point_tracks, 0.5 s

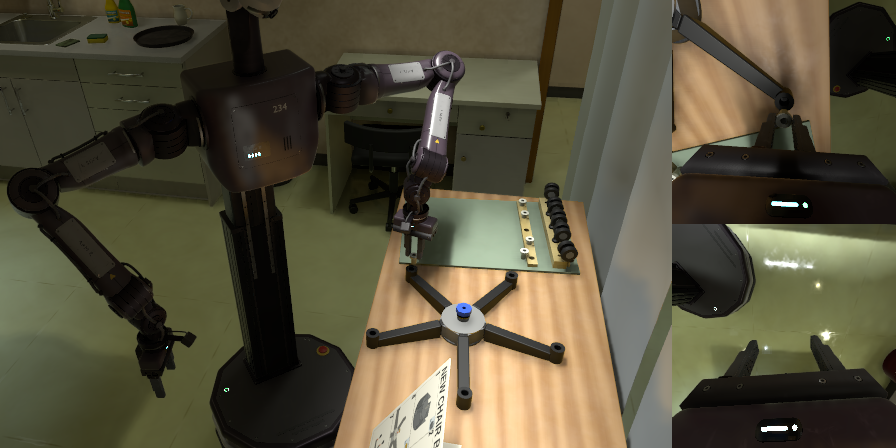R -410 373 1456, 4 82 58, -6 58 -81, 75. L 217 80 1678, 4 81 58, -88 -25 41, 23. Base. Camera 1127, -4 -82 -58
0: (154.1, 342.8, 1.386)
1: (170.0, 362.7, 1.494)
2: (158.7, 393.7, 1.417)
10: (414.5, 216.3, 1.609)
11: (405.9, 249.7, 1.687)
12: (420.3, 253.9, 1.669)
base: (0.000, 0.000, 0.000)

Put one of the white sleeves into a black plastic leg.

0: (154.2, 342.9, 1.386)
1: (170.0, 362.8, 1.494)
2: (158.7, 393.8, 1.417)
10: (415.1, 216.4, 1.609)
11: (410.3, 250.9, 1.683)
12: (417.0, 252.8, 1.674)
